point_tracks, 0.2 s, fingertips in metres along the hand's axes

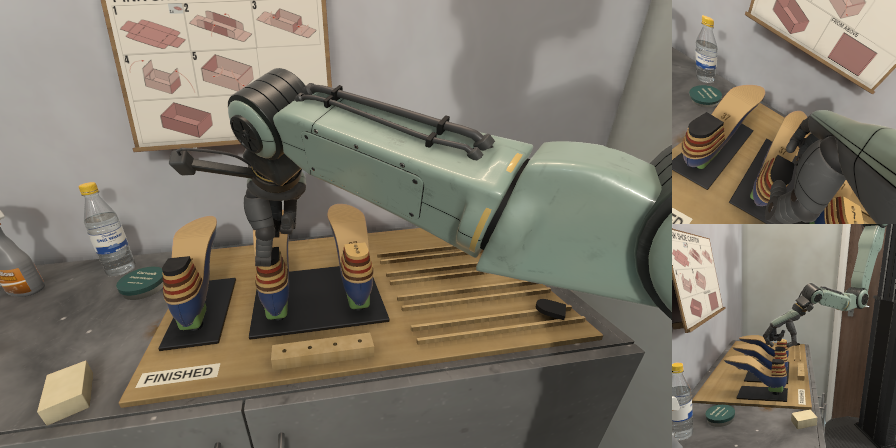R -116 44 531, -8 90 42, -12 -43 90, 32, tips 21 21 131, 21 92 133, 8 53 90, -14 48 79. Base. Camera 423, -5 -90 -43
0: (263.7, 179.7, 0.481)
1: (263.2, 258.0, 0.508)
2: (265.6, 242.2, 0.554)
3 thumb: (0.021, 0.021, 0.131)
4 index: (0.021, 0.092, 0.133)
5 middle: (0.008, 0.053, 0.090)
6 ring: (-0.014, 0.048, 0.079)
base: (0.000, 0.000, 0.000)

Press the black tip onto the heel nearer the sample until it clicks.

0: (264.0, 181.7, 0.482)
1: (263.5, 259.6, 0.509)
2: (265.9, 243.7, 0.556)
3 thumb: (0.022, 0.022, 0.130)
4 index: (0.022, 0.091, 0.132)
6 ring: (-0.014, 0.048, 0.080)
